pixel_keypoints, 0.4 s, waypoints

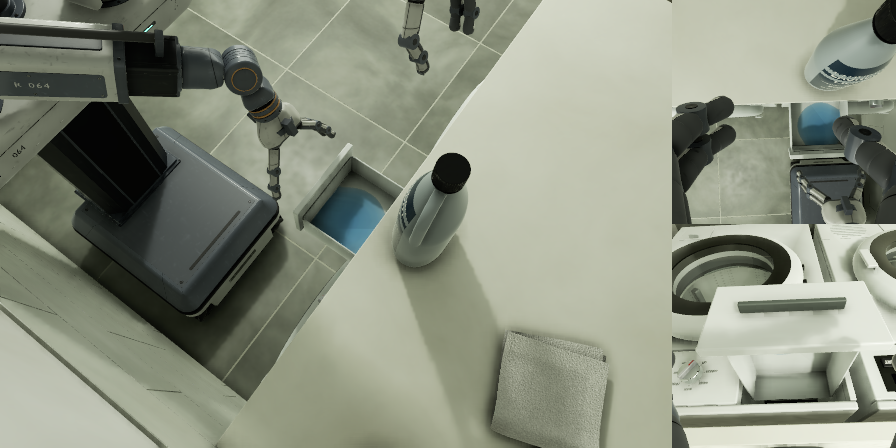R -67 -124 1022, 38 55 74, 58 -77 28, 126, tips 0 -87 138, 12 86 140, -12 86 139. L 146 -251 688, 32 56 76, -65 71 -26, 72, tips 0 45 146, 12 -44 147, -12 -44 146. Camera 1777, 0 -34 -94

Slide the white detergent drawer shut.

R441363544446458542486383541t500499499i500500500m500500500 L589120500583261499625197501t500501500i500500500m500500500
